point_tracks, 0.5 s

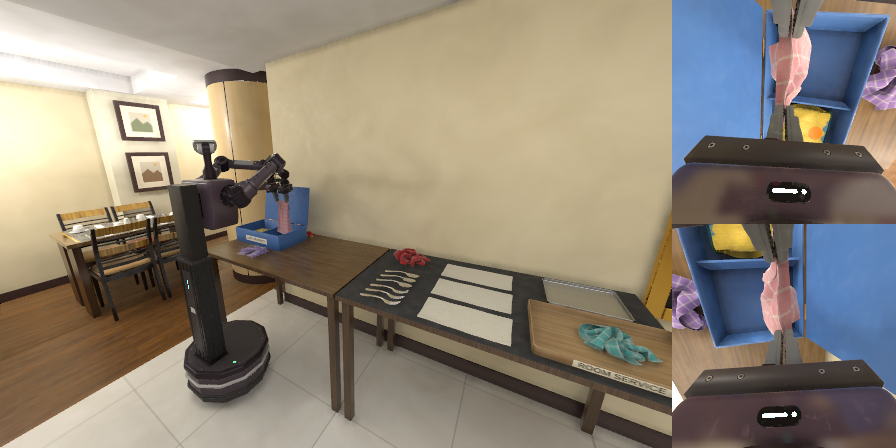R -373 -177 1926, 2 89 46, 54 -40 74, 4. L -461 -190 1982, 23 92 33, -54 40 -74, 3. Base. Camera 656, -3 -96 -26
0: (284.0, 184.5, 1.871)
1: (284.7, 200.1, 1.917)
2: (286.8, 199.1, 1.935)
10: (271.2, 183.8, 1.942)
11: (274.9, 199.1, 1.973)
12: (277.0, 198.1, 1.990)
base: (0.000, 0.000, 0.000)

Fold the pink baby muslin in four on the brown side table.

0: (283.5, 191.8, 1.877)
1: (283.8, 207.4, 1.920)
2: (285.7, 206.6, 1.936)
10: (270.9, 190.8, 1.948)
11: (274.0, 206.2, 1.975)
12: (276.2, 205.3, 1.993)
